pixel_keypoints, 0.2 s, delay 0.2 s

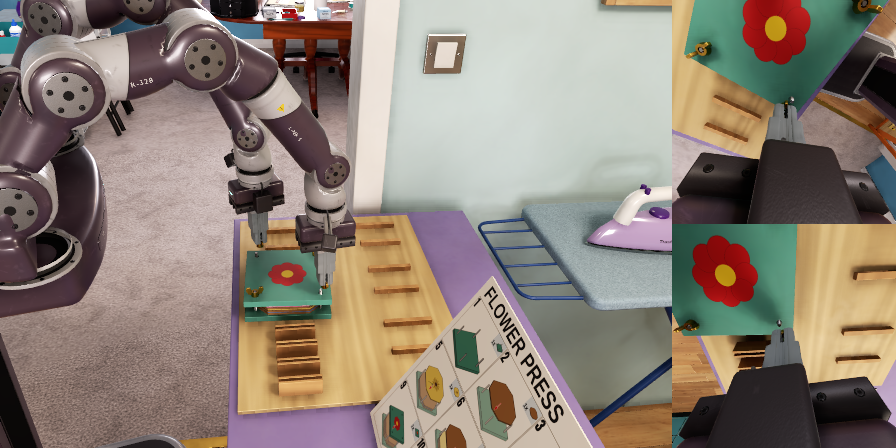R -21 93 1040, -2 84 54, 96 -13 23, 2. L -152 22 1141, -2 84 54, -90 23 -38, 2. Base. Camera 739, 4 -84 -54

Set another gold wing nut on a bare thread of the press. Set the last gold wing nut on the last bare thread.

R485493508479577508488574508 L415441498415522498423519496 B500500500
